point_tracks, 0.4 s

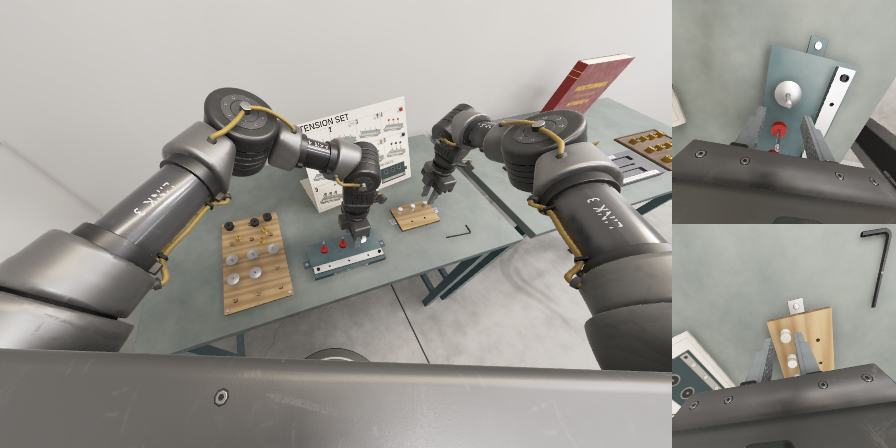R 327 -95 796, 0 59 81, 30 77 -56, 29. L 53 41 703, 0 58 81, 30 78 -56, 49. Base. Camera 646, 0 -59 -81
0: (439.9, 169.9, 0.698)
1: (423.4, 191.4, 0.809)
2: (430.8, 201.1, 0.782)
10: (354.7, 212.3, 0.605)
11: (355.9, 245.2, 0.683)
12: (348.3, 227.4, 0.722)
base: (0.000, 0.000, 0.000)

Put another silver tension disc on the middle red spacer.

0: (439.6, 169.8, 0.698)
1: (423.2, 191.3, 0.809)
2: (430.6, 201.0, 0.782)
10: (319.5, 220.4, 0.583)
11: (324.9, 253.6, 0.661)
12: (318.8, 234.7, 0.699)
